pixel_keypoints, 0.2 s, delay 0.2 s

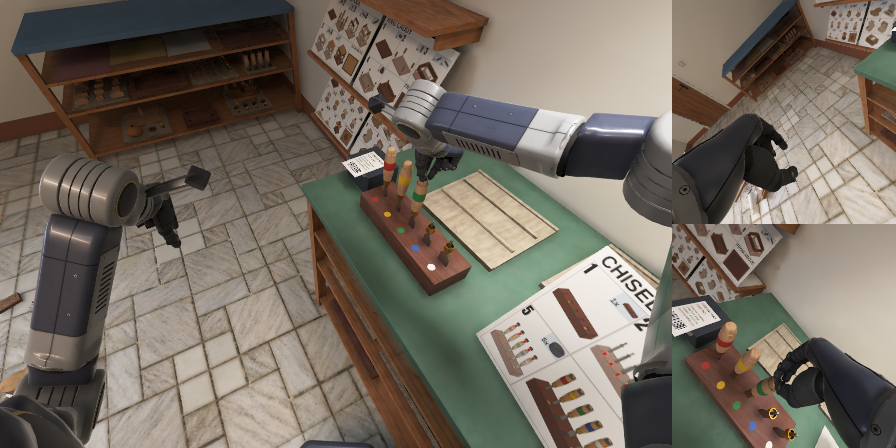R 193 -106 697, 0 64 77, 69 -56 47, 0, tips 15 40 123, 24 54 125, 7 58 125, -10 40 62, -21 39 56. L -290 14 576, 0 65 76, 38 70 -60, 17, tips 15 -25 125, 15 -69 126, 6 -43 74, -10 -41 66, -21 -39 59. Base. Camera 690, 0 -65 -76

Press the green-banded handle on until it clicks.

R601354502586428503589424499t500499500i499499499m500498499r500501498l501501498 L309435503340520503339498503t500501500i500500500m500500500r500500500l500500500 B500500500
